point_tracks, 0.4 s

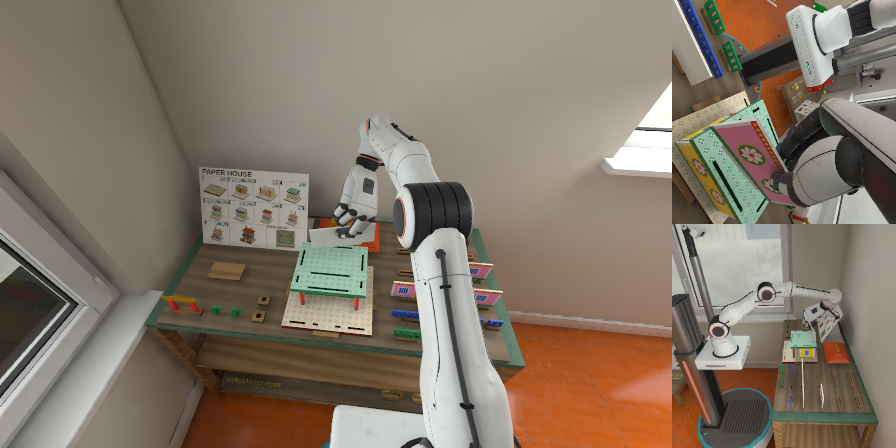R 21 14 861, -50 60 63, 14 77 -62, 1, tips 22 56 176, 33 78 178, 10 77 178, -14 61 80, -31 59 72. Base. Camera 1615, 0 -72 -70
0: (364.6, 201.9, 0.786)
1: (341.6, 224.9, 0.867)
2: (342.6, 230.3, 0.854)
3: (0.022, 0.056, 0.176)
4: (0.033, 0.078, 0.178)
5: (0.010, 0.077, 0.178)
6: (-0.014, 0.061, 0.080)
7: (-0.031, 0.059, 0.072)
base: (0.000, 0.000, 0.000)

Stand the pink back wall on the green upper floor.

0: (355.9, 202.0, 0.810)
1: (334.5, 221.1, 0.899)
2: (333.5, 225.8, 0.886)
3: (0.023, 0.074, 0.170)
4: (0.032, 0.071, 0.175)
5: (0.008, 0.068, 0.174)
6: (-0.014, 0.061, 0.079)
7: (-0.030, 0.059, 0.073)
